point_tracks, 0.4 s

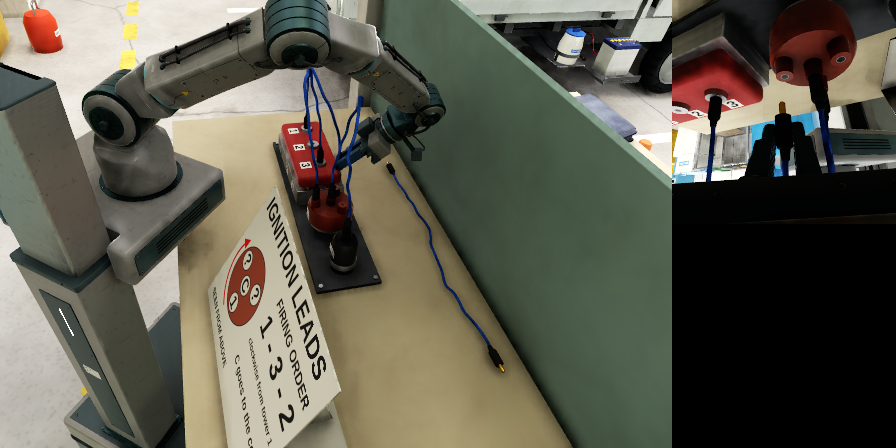R 15 -145 1114, -75 44 49, -8 68 -73, 16. Base. Camera 839, 7 -73 -68
0: (383.8, 131.0, 1.055)
1: (342.1, 154.7, 1.127)
2: (341.1, 163.8, 1.101)
base: (0.000, 0.000, 0.000)

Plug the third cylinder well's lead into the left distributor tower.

0: (381.9, 141.4, 1.070)
1: (340.1, 166.4, 1.134)
2: (339.7, 171.5, 1.119)
